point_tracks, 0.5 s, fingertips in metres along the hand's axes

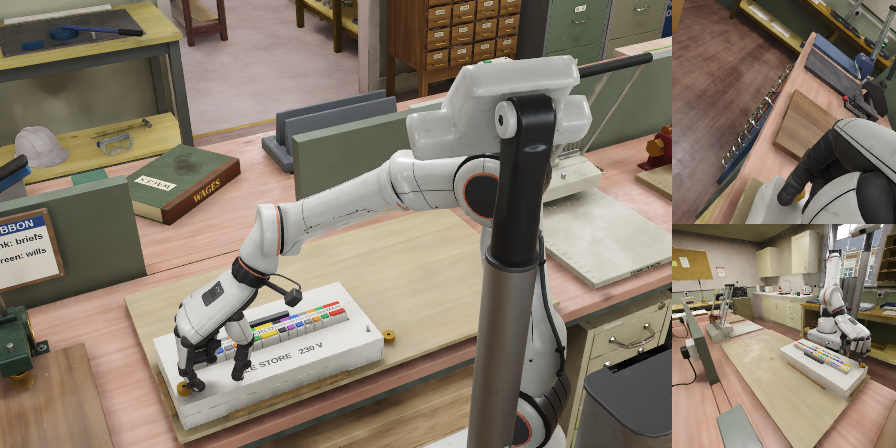R -205 265 1271, 2 84 53, -93 21 -31, 27, tips 22 32 177, 22 99 178, 9 62 106, -14 57 94, -30 55 85. Base. Camera 1009, -3 -84 -53
0: (208.9, 322.6, 1.206)
1: (229.7, 372.3, 1.278)
2: (203.0, 379.9, 1.263)
3 thumb: (0.022, 0.032, 0.177)
4 index: (0.022, 0.099, 0.178)
5 middle: (0.009, 0.062, 0.106)
6 ring: (-0.014, 0.057, 0.094)
7 little: (-0.030, 0.055, 0.085)
base: (0.000, 0.000, 0.000)

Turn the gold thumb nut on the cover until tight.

0: (171.2, 320.5, 1.196)
1: (194.6, 370.8, 1.268)
2: (167.1, 378.5, 1.253)
4 index: (0.022, 0.100, 0.178)
7 little: (-0.029, 0.056, 0.085)
